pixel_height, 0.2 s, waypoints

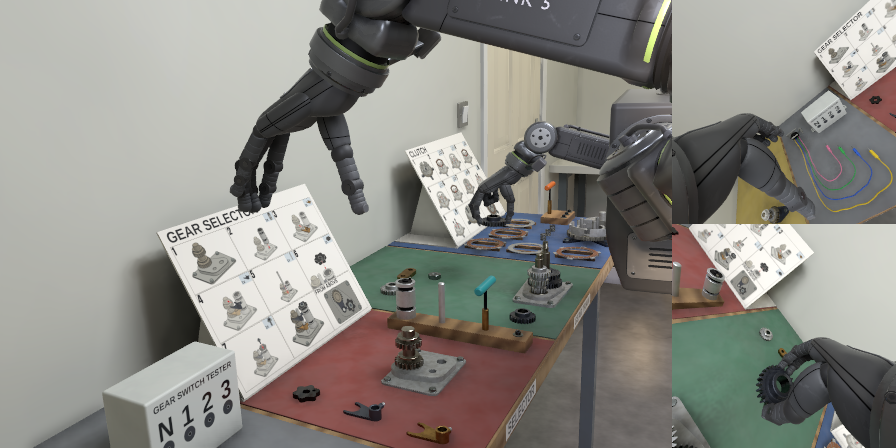R 327 355 1391, -1 100 1, -97 -1 22, 47, tips 12 8 105, 20 68 105, 5 68 105, -8 36 47, -18 35 42. L -32 118 560, 0 100 0, 89 0 -45, 81, tips 13 10 103, 18 -89 104, 3 -90 105, -11 -90 102, -24 -88 86. Base. Camera 514, -1 24 97, 100 6 0

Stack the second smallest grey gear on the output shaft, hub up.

R492217159500501500485t502524496i499488498m500489497r500499501l500500500 L306200396 B495513460
